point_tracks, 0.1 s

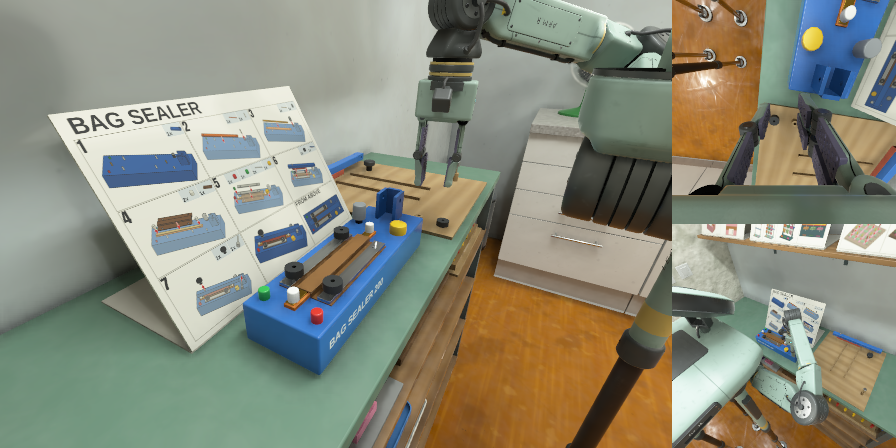R 169 -86 581, -2 90 44, -93 -18 33, 34. Base. Camera 323, 0 -89 -45
0: (445.3, 98.2, 0.528)
1: (450.5, 174.8, 0.572)
2: (418.0, 170.7, 0.590)
base: (0.000, 0.000, 0.000)

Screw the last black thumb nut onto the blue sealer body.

0: (453.8, 96.5, 0.552)
1: (457.8, 168.2, 0.606)
2: (427.2, 167.7, 0.607)
